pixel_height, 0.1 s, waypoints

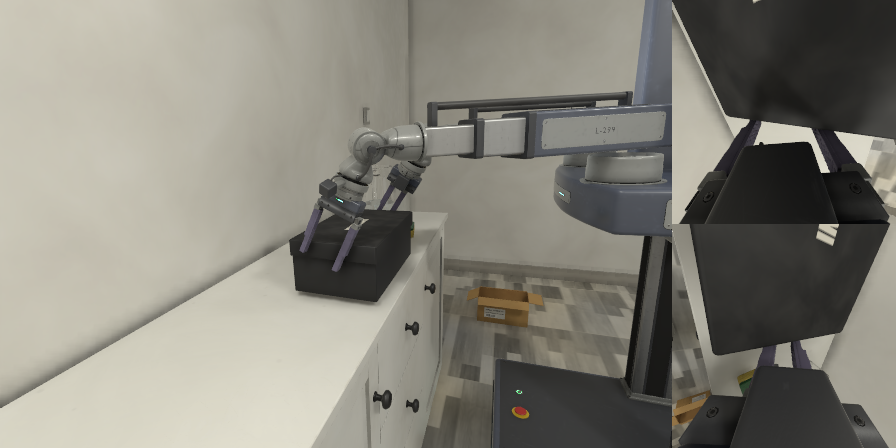R 122 238 1016, -45 84 30, -80 -53 28, 20. L -45 250 718, -42 91 7, 81 41 -42, 69. Camera 357, -1 25 97, 100 6 0

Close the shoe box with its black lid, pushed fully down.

R382215114499500501499 L322257101500500500501
